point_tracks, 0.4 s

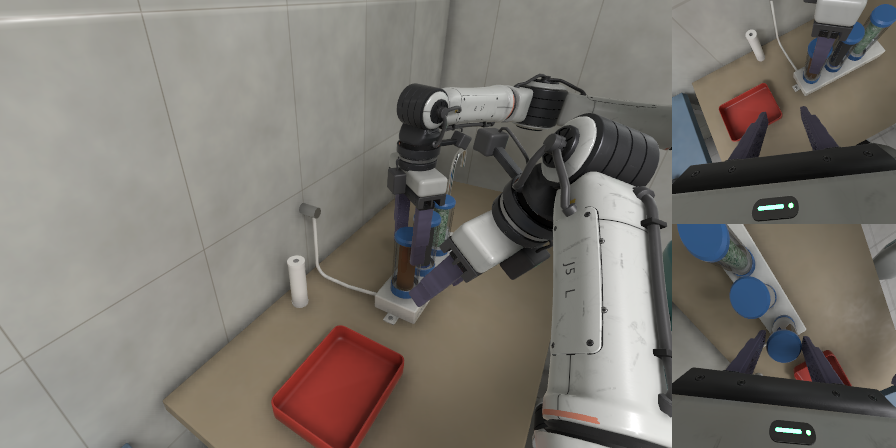R 137 42 691, 2 85 53, 24 51 -83, 67. L 141 84 505, -27 52 81, 82 -31 48, 60. Base. Camera 549, -2 -85 -53
0: (413.3, 188.0, 0.628)
1: (398.7, 232.9, 0.727)
2: (417.4, 258.5, 0.656)
10: (490.3, 241.9, 0.408)
11: (456.3, 272.8, 0.524)
12: (416.3, 295.7, 0.486)
base: (0.000, 0.000, 0.000)

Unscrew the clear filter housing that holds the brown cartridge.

0: (412.8, 187.7, 0.629)
1: (416.6, 234.1, 0.722)
2: (397.7, 256.8, 0.661)
